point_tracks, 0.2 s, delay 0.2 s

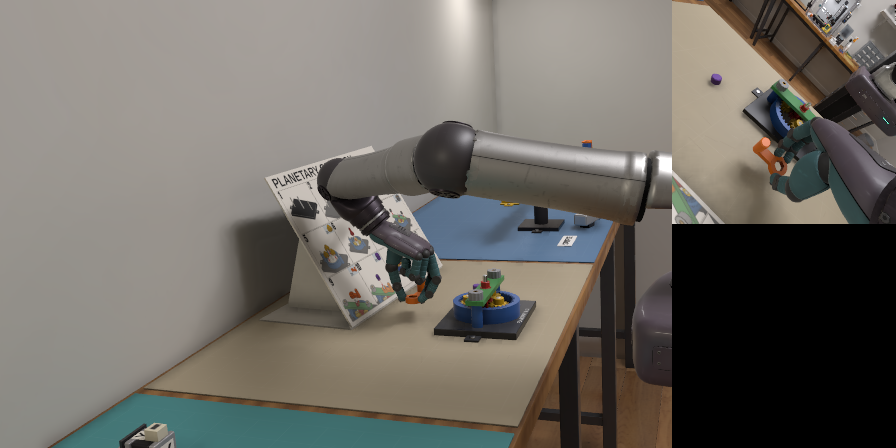R 136 121 1465, 8 98 20, 97 -3 -26, 20, tips 15 26 125, 24 62 126, 6 61 125, -10 43 56, -22 42 50. Camera 467, -8 -98 -20
0: (408.8, 225.4, 1.441)
1: (401.8, 292.9, 1.470)
2: (424.7, 292.7, 1.459)
3: (0.015, 0.026, 0.125)
4: (0.024, 0.062, 0.126)
5: (0.006, 0.061, 0.125)
6: (-0.010, 0.043, 0.056)
7: (-0.022, 0.042, 0.050)

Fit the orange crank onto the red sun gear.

0: (418.1, 202.7, 1.428)
1: (415.0, 271.1, 1.455)
2: (429.8, 270.9, 1.448)
3: (0.016, 0.040, 0.121)
4: (0.023, 0.055, 0.123)
5: (0.006, 0.055, 0.122)
6: (-0.010, 0.044, 0.055)
7: (-0.021, 0.042, 0.050)
